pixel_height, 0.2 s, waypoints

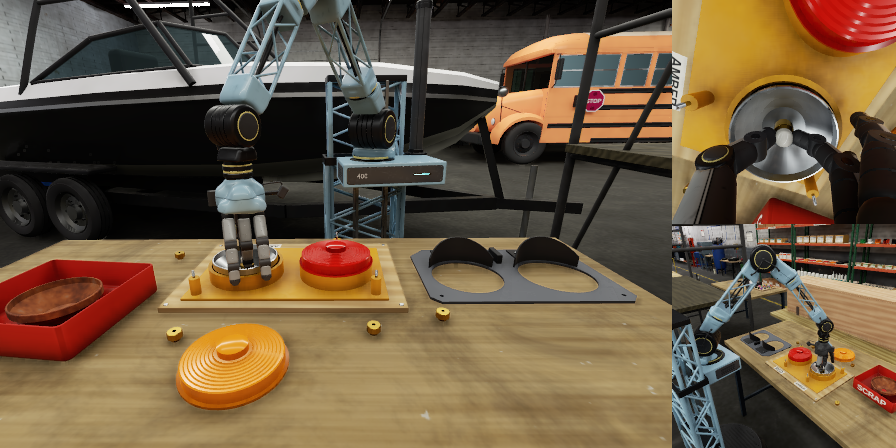R -204 297 688, 0 100 -1, 32 -1 -95, 17, tips 0 -21 175, 30 95 176, 0 19 177, -30 96 176. Base. Camera 341, 0 31 95, 100 1 0

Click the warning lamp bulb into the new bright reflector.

R246257038500500500485t500525488i500500500m500462480r500500500 B500500500
